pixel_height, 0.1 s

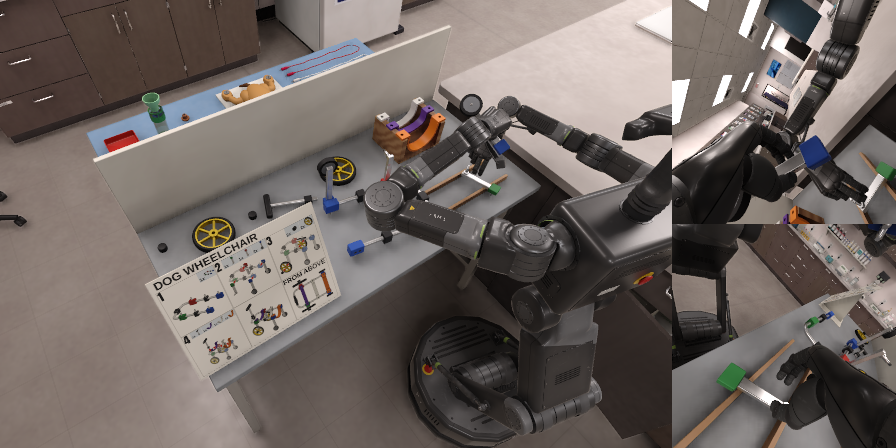R 552 1088 1056, 0 100 0, -62 0 -79, 30, tips 15 24 124, 23 69 125, 6 69 125, -10 40 66, -22 39 60. L 495 853 973, 17 82 55, -77 46 -44, 14, tips 16 -30 124, 25 -59 126, 7 -61 125, -10 -43 55, -22 -42 51. Base. Camera 1179, 3 81 59, 100 -3 0

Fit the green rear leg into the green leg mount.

R479171070500500500501t500500500i500500500m500500500r500500500l500501500 L491132326500500500486t504470487i496517493m498514493r500501500l500500500
